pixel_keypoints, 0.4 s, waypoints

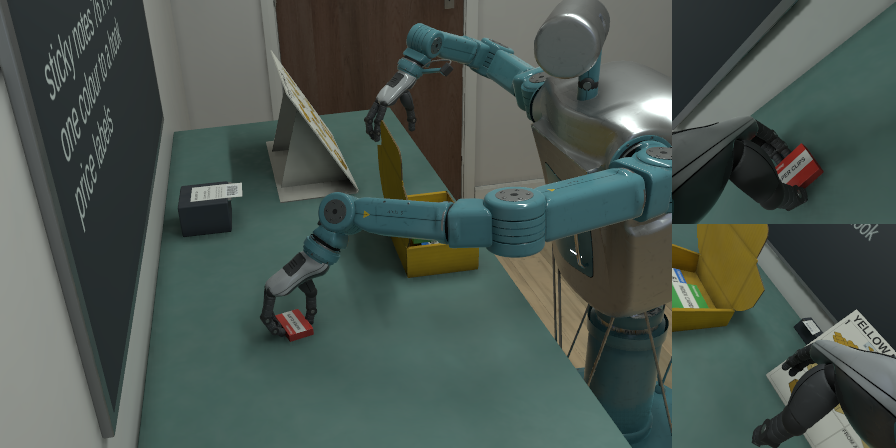R 138 -223 1786, 7 89 46, -88 27 -39, 86, tips 15 -4 124, 21 97 126, 4 97 125. L -80 173 1313, 5 89 45, 91 -22 34, 40, tips 15 -13 124, 22 -68 125, 4 -68 125. Base. Camera 1582, -6 -89 -46

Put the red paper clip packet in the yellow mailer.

R555287500t500500500i500500500m500500500 L449555498466639496442649500t502478497i499512497m500506498 B500500500
